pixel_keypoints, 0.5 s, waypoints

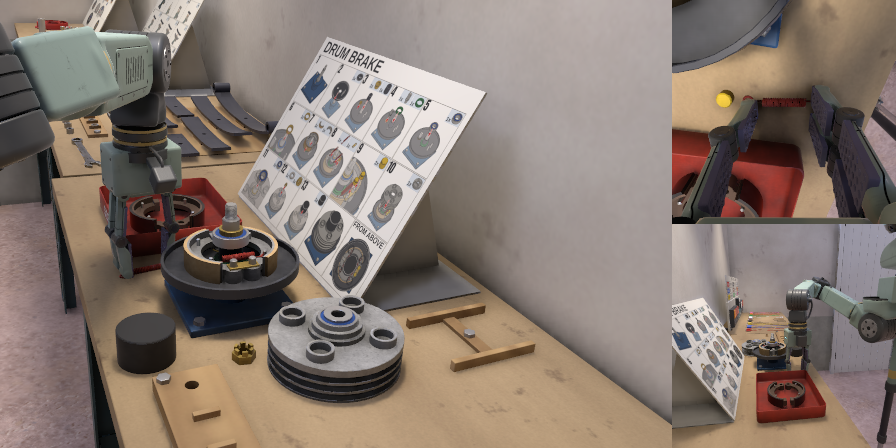R -246 39 864, -7 92 39, -82 17 -54, 46. Base. Camera 410, 7 -92 -39

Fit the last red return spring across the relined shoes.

R306398494330526492289537498 B500500500
